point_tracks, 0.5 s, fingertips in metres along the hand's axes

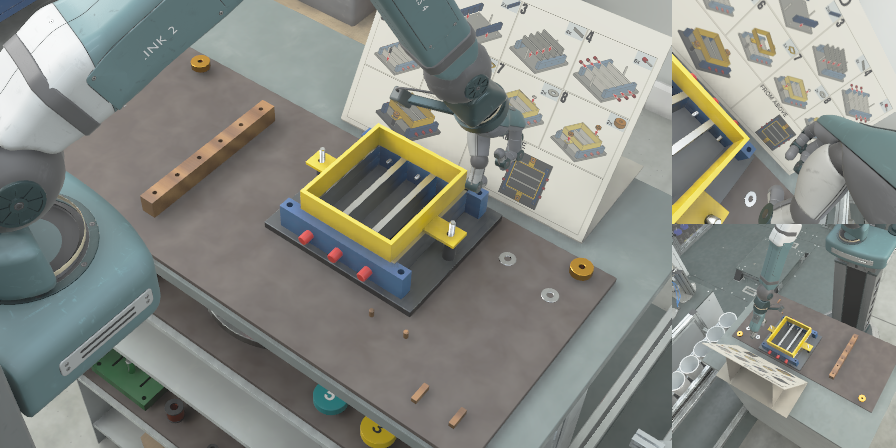R 205 -58 1336, 4 83 56, 64 -45 62, 24, tips 16 19 107, 17 72 107, 6 44 74. Base. Camera 1079, 0 -67 -74
0: (496.8, 96.2, 1.269)
1: (483.4, 186.0, 1.323)
2: (501.7, 171.7, 1.350)
3 thumb: (0.016, 0.019, 0.107)
4 index: (0.017, 0.072, 0.107)
5 middle: (0.006, 0.044, 0.074)
base: (0.000, 0.000, 0.000)

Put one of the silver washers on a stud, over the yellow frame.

0: (520.1, 177.6, 1.285)
1: (496.3, 246.9, 1.367)
2: (521.2, 236.6, 1.379)
3 thumb: (0.016, 0.022, 0.106)
4 index: (0.017, 0.071, 0.107)
5 middle: (0.006, 0.044, 0.075)
